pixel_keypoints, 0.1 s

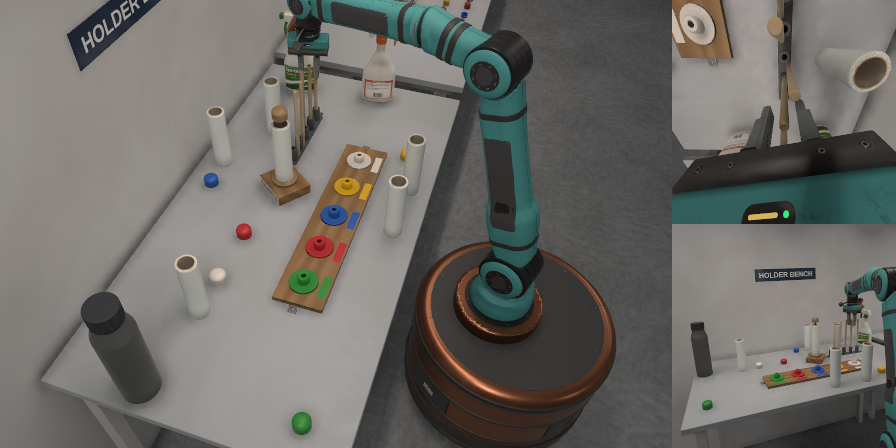R -77 -435 1656, -1 67 74, -100 -6 5, 31. Base. Camera 1145, 1 -67 -74

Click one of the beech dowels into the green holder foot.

R471221502481278502464276502 B500500500
